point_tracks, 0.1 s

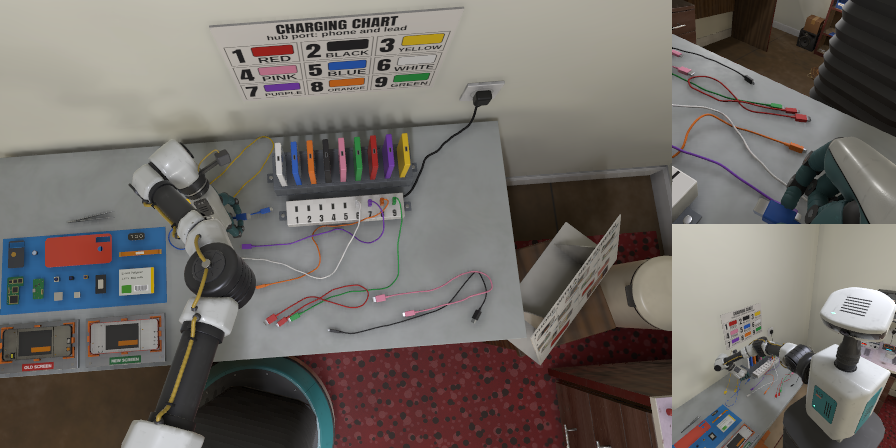R -224 -14 1204, 38 9 92, 21 96 -18, 5, tips 18 33 106, 18 60 109, 6 45 63, -10 43 56, -22 42 51. Base. Camera 2091, -1 -17 -99
0: (209.0, 211.2, 1.093)
1: (239.0, 212.0, 1.206)
2: (240.9, 222.1, 1.201)
3: (0.018, 0.033, 0.106)
4: (0.018, 0.060, 0.109)
5: (0.006, 0.045, 0.063)
6: (-0.010, 0.043, 0.056)
7: (-0.022, 0.042, 0.051)
base: (0.000, 0.000, 0.000)

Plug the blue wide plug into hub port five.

0: (186.2, 198.7, 1.045)
1: (216.4, 206.0, 1.159)
2: (216.3, 214.6, 1.155)
3: (0.018, 0.038, 0.104)
4: (0.019, 0.054, 0.106)
5: (0.007, 0.045, 0.063)
